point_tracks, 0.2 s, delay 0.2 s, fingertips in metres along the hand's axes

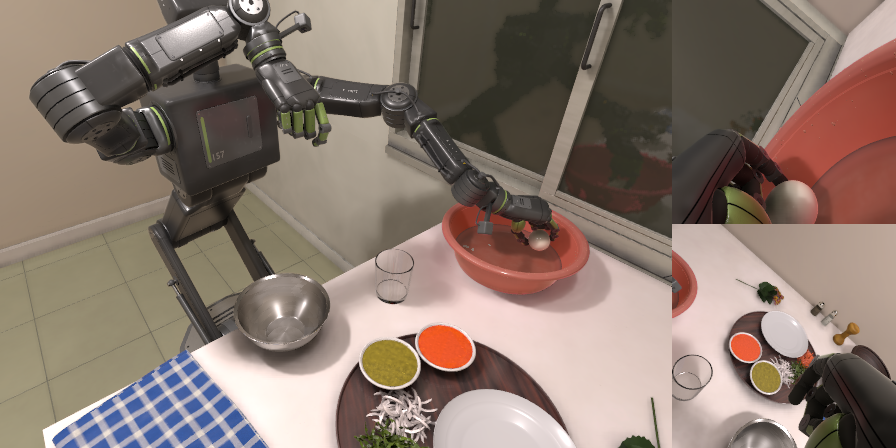R -57 -147 738, 2 80 60, 69 42 -59, 33, tips 15 13 109, 16 80 110, 6 44 74, -10 40 66, -22 39 59. L 476 35 978, 47 64 61, -87 20 46, 25, tips 15 -20 124, 15 -75 126, 6 -44 65, -10 -41 58, -21 -40 53. Camera 665, -1 -82 -58
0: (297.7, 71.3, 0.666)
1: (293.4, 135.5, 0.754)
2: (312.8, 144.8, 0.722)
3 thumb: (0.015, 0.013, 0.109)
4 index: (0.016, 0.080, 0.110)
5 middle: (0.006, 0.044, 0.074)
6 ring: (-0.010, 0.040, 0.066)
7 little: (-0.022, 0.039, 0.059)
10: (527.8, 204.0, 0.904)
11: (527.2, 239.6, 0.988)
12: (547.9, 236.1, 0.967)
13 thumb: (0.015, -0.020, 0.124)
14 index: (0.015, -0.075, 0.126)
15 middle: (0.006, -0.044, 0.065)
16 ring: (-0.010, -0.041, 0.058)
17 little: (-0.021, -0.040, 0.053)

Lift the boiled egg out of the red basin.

0: (321.6, 92.3, 0.669)
1: (322.4, 146.8, 0.771)
2: (342.1, 157.8, 0.740)
3 thumb: (0.015, 0.013, 0.110)
6 ring: (-0.010, 0.040, 0.065)
7 little: (-0.021, 0.039, 0.059)
10: (524.8, 187.5, 0.896)
11: (526.4, 228.6, 0.969)
12: (540.6, 227.5, 0.953)
13 thumb: (0.016, -0.031, 0.122)
14 index: (0.016, -0.063, 0.124)
15 middle: (0.006, -0.045, 0.064)
16 ring: (-0.010, -0.042, 0.056)
17 little: (-0.021, -0.041, 0.052)
